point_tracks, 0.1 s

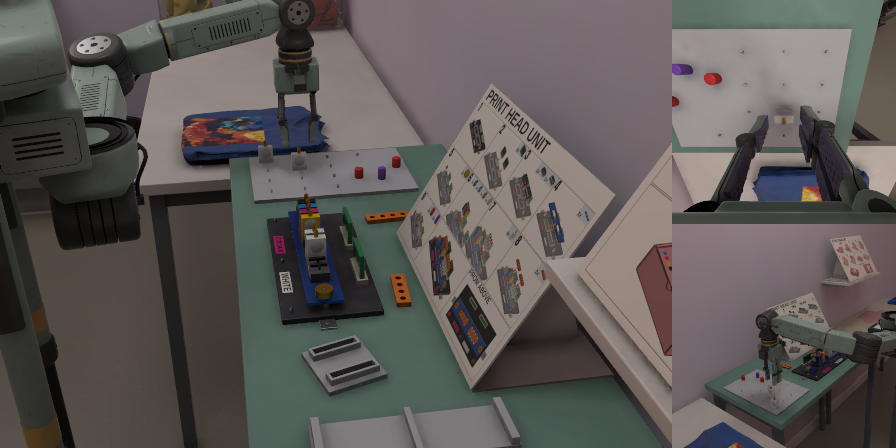R -75 -180 1521, 2 88 47, -99 8 -12, 40. Base. Camera 644, -1 -88 -47
0: (295.0, 74.1, 1.464)
1: (312.3, 131.6, 1.524)
2: (282.5, 133.7, 1.517)
base: (0.000, 0.000, 0.000)

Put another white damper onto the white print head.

0: (295.8, 79.6, 1.469)
1: (312.9, 136.7, 1.530)
2: (283.3, 138.8, 1.522)
